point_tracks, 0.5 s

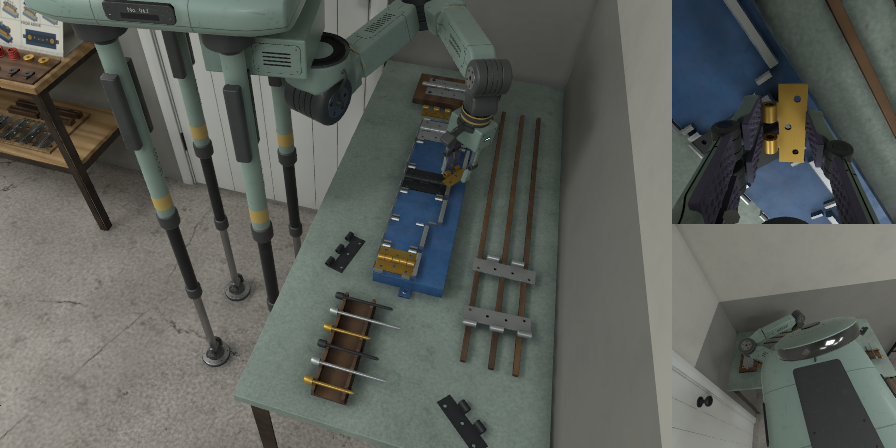R 276 -125 1170, -4 61 79, 62 64 -46, 35. Base. Camera 869, 0 -67 -75
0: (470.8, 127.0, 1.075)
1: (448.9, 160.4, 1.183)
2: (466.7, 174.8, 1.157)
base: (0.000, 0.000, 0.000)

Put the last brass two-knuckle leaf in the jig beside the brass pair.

0: (432.6, 166.0, 0.996)
1: (423.0, 197.4, 1.105)
2: (425.4, 214.4, 1.077)
